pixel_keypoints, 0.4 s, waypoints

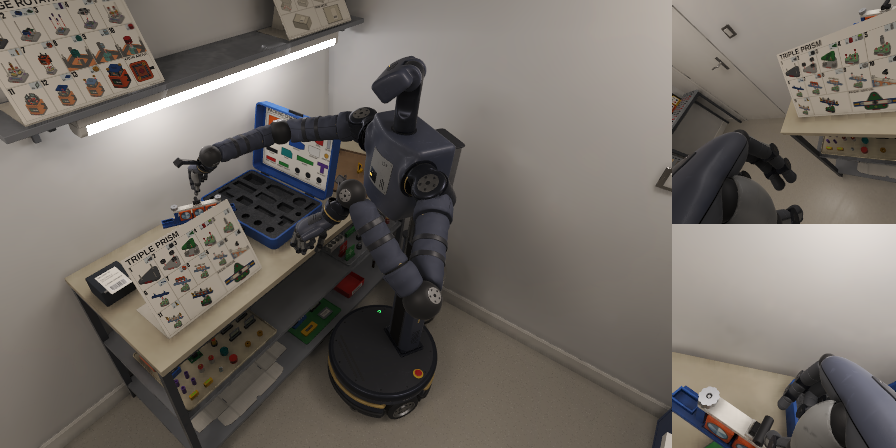R -533 -131 1599, -21 80 56, -52 -58 63, 13, tips 15 27 124, 15 66 125, 6 43 74, -10 40 65, -21 39 59. L -71 68 1174, -2 77 64, 100 -2 5, 21, tips 15 -29 125, 24 -65 125, 7 -65 125, -10 -41 66, -21 -39 60. Base. Camera 1192, 2 -77 -64

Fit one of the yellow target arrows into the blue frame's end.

R362378480364423488360419480t500501500i500496500m500500501r499500500l500500500 L473485500483535500465535500t500500500i500500500m500500500l499500499 B500500500
